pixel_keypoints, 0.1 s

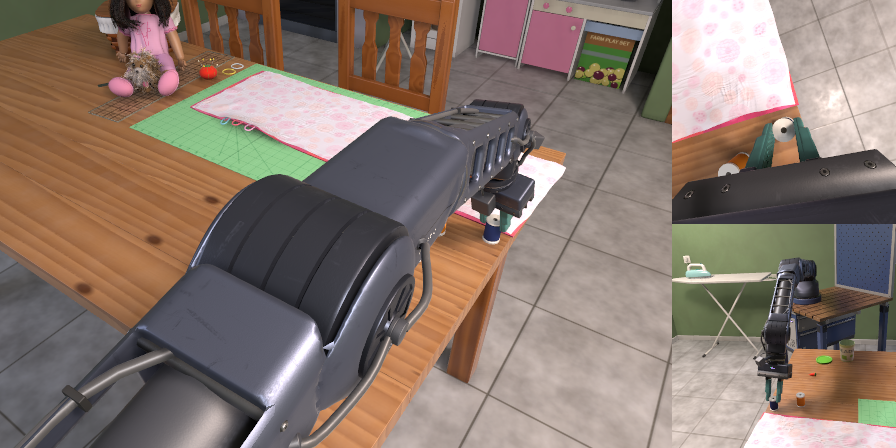R 274 -8 919, 25 54 80, 75 41 -51, 27. Camera 620, 0 -78 -63

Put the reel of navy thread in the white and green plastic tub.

R657417488647475488669490490
